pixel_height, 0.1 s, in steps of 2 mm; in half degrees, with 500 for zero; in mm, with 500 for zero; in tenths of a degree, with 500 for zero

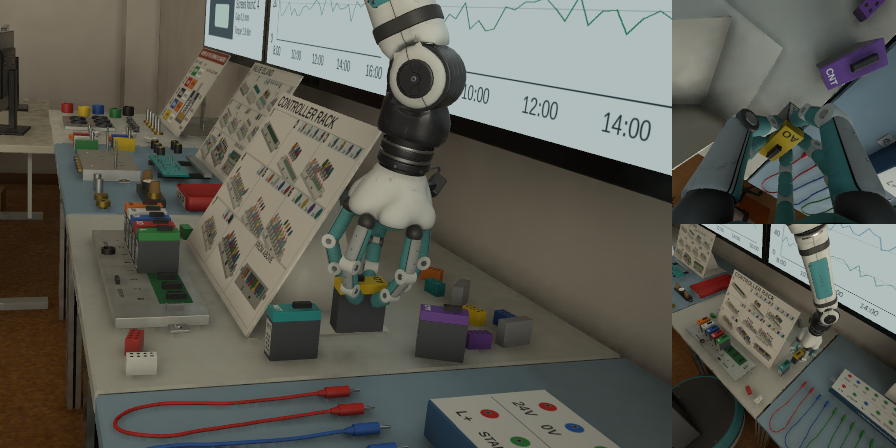R 66 292 899, -14 99 9, 2 10 -100, 29, tips 0 -17 146, 23 -7 145, 11 18 146, -15 26 145, -24 -10 144. Base. Camera 1160, 2 24 97, 100 -9 0

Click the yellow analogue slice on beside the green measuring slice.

R367279443503471494486t501514492i482505491m493476485r504483493l509512494 B500500500
